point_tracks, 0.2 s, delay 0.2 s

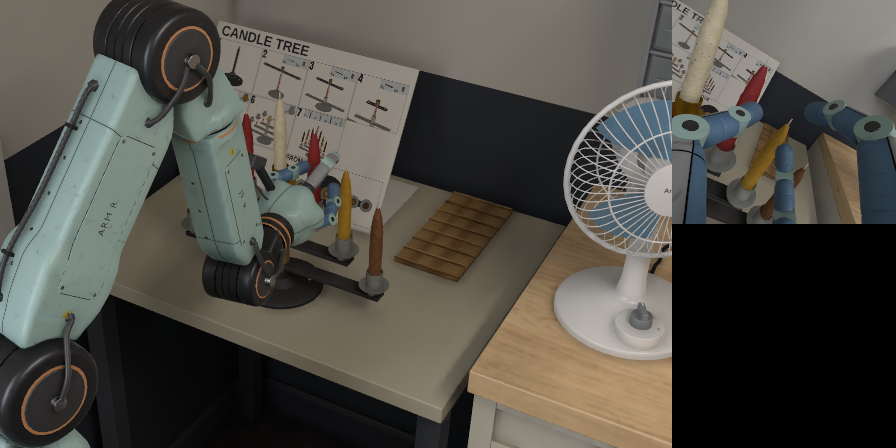R -20 -73 1508, 41 -54 73, 91 24 -33, 42, tips 0 -30 147, 25 15 147, -25 15 146. Base. Camera 1039, 2 -83 -55
0: (284.3, 217.1, 1.420)
1: (301.5, 167.6, 1.519)
2: (340.7, 177.1, 1.498)
3: (0.000, -0.030, 0.147)
4: (0.025, 0.015, 0.147)
5: (-0.025, 0.015, 0.146)
base: (0.000, 0.000, 0.000)

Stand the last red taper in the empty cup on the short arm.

0: (306.3, 212.5, 1.377)
1: (329.2, 152.4, 1.462)
2: (368.7, 163.2, 1.437)
3: (0.000, -0.029, 0.147)
5: (-0.025, 0.015, 0.147)
